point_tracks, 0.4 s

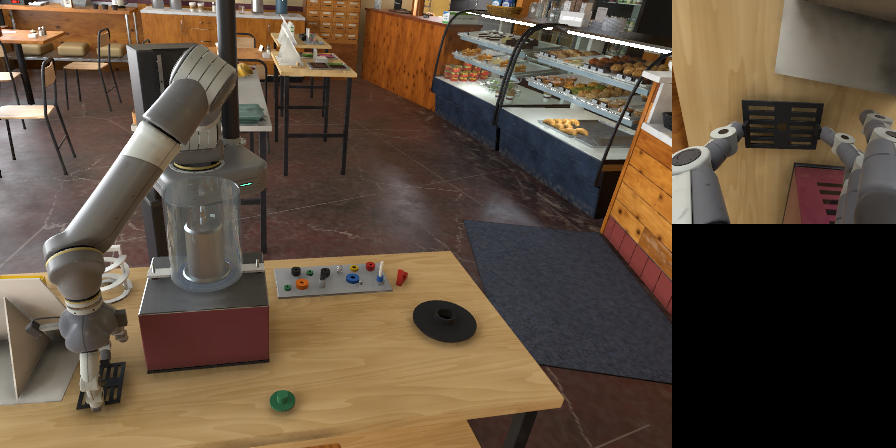R -472 302 968, -7 87 48, -27 -48 84, 101, tips 0 -66 176, 30 104 172, 0 59 178, -30 107 171. Base. Camera 787, 6 -88 -47
0: (89.7, 327.3, 0.911)
1: (95.8, 396.9, 0.918)
2: (104.4, 352.0, 1.019)
3: (0.000, -0.066, 0.176)
4: (0.030, 0.104, 0.172)
5: (0.000, 0.059, 0.178)
6: (-0.030, 0.107, 0.171)
base: (0.000, 0.000, 0.000)

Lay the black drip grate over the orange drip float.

0: (82.6, 296.0, 0.877)
1: (89.6, 365.5, 0.890)
2: (98.0, 327.4, 0.979)
3: (0.000, -0.059, 0.176)
4: (0.030, 0.095, 0.176)
5: (0.000, 0.048, 0.178)
6: (-0.030, 0.108, 0.170)
